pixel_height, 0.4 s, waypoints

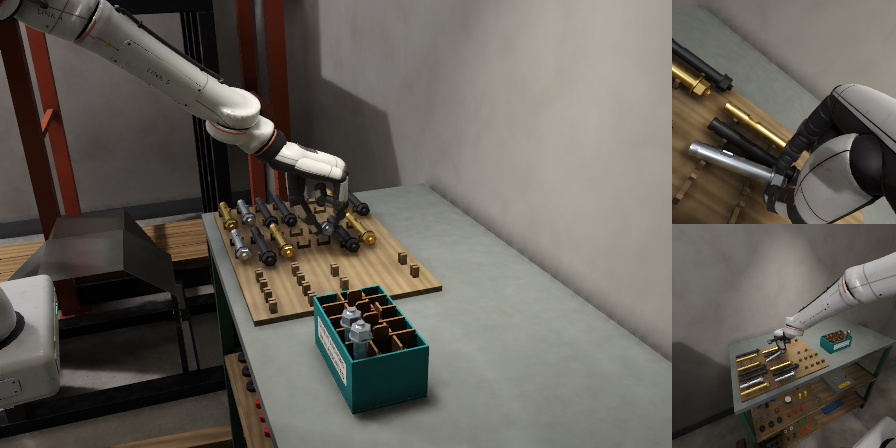R -32 485 1131, 14 99 2, 94 -14 30, 8, tips 21 46 176, 22 86 178, 10 64 89, -14 60 80, -31 59 72. Base. Camera 553, -1 40 92, 100 3 0

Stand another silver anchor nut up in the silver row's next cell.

R314166161524497522492t503511497i502488497m500500500r500500500l501500500 B500500500
